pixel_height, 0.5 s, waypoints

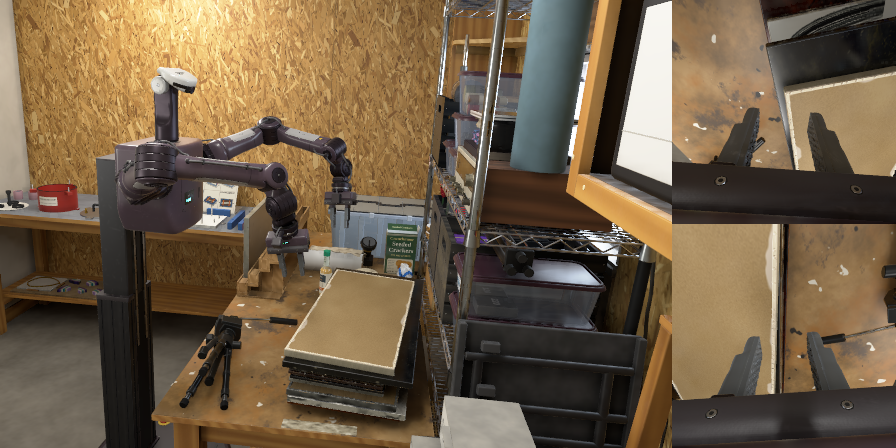R -89 533 1403, 16 96 22, -99 15 9, 39. L 44 533 1906, 3 97 -26, 90 -14 -42, 42. Base. Camera 861, 1 27 96, 100 -6 0

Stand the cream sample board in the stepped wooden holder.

R290292286460453464571 L337237288519544450568 B500500500
